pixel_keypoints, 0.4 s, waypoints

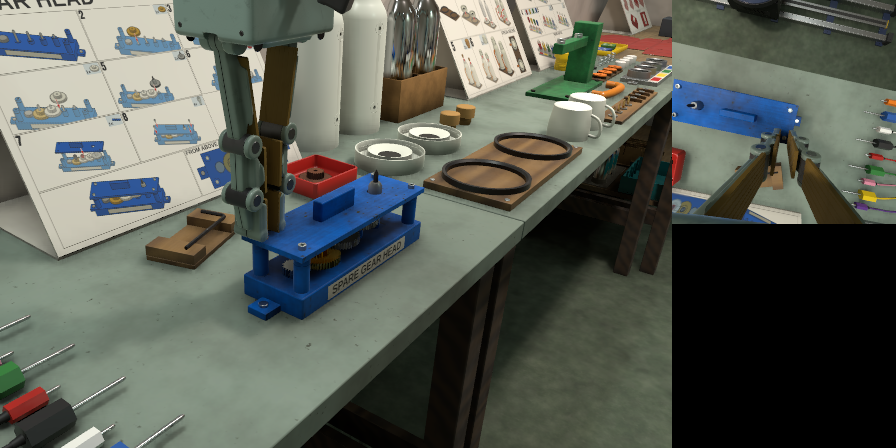R -73 -13 586, -4 91 42, -53 34 -78, 15. Base. Camera 331, 4 -91 -42

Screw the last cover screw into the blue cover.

R422291500431472495414485506 B500500500
